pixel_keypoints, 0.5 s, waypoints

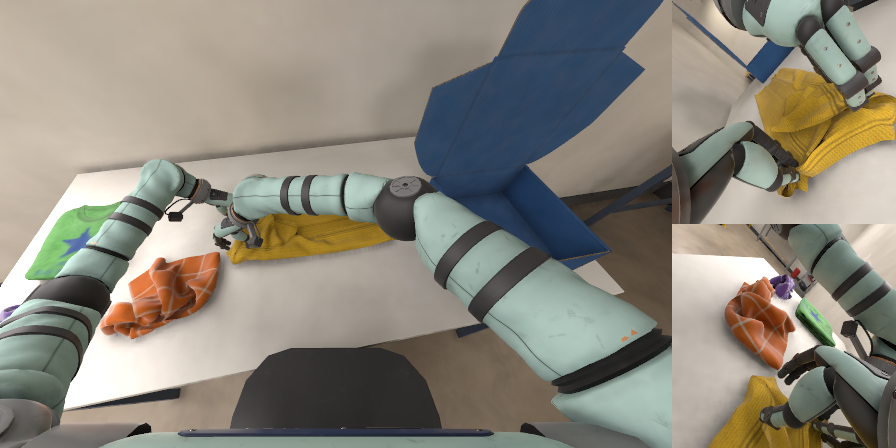R -254 56 581, 0 58 82, -100 -1 0, 41, tips 12 12 105, 18 66 105, 3 66 105. L -283 -17 665, 7 56 82, -98 21 -7, 0, tips 12 -29 105, 18 -40 105, 3 -40 104. Base. Head 0 48. Camera 563, 0 -57 -82

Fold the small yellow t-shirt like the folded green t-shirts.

R388506571415542559395542559t500500500i500501500m500501500 L384448500t506463479i495524485m502510494
